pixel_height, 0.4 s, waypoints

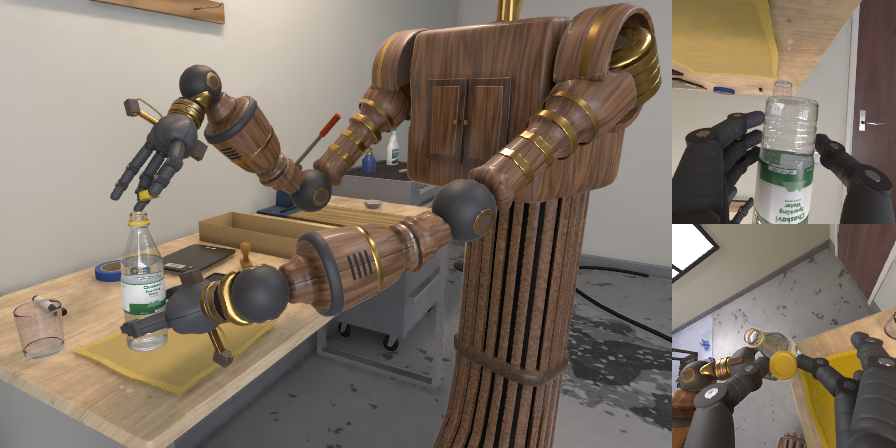R -304 156 777, -23 72 -66, -71 33 61, 25, tips 0 -23 145, 23 78 144, 0 20 146, -23 86 142. L -284 341 692, -81 38 46, -49 0 -87, 54, tips 0 41 144, 23 -29 146, 0 -30 147, -23 -31 147. Camera 499, 0 26 97, 100 -1 0

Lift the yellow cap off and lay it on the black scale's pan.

R156218269503544473485t500516494i500500500m500477490r500500500 L152315159500500500485t500488498i500505499m500507499r500508498
